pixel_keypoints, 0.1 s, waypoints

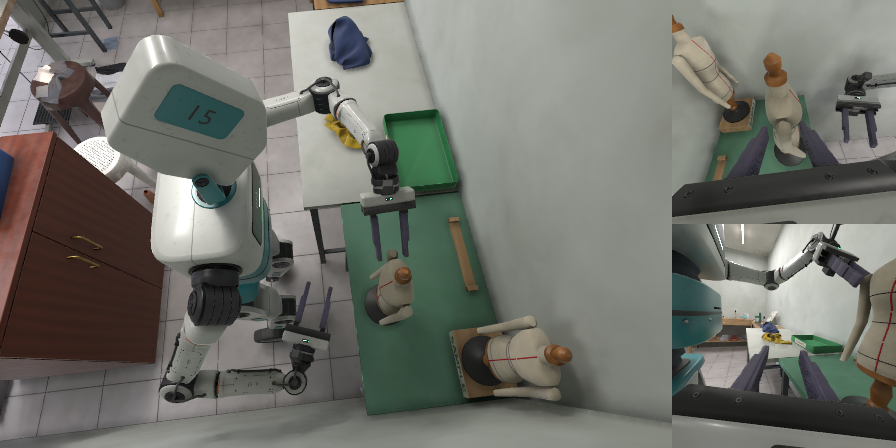R -51 192 1006, 22 -91 36, 97 23 -3, 55. L 146 77 880, 14 95 29, -99 15 -4, 58. Base. Camera 1950, -2 -40 -92

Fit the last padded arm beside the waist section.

R472656502470590500494599500 L551468495540539495569531496
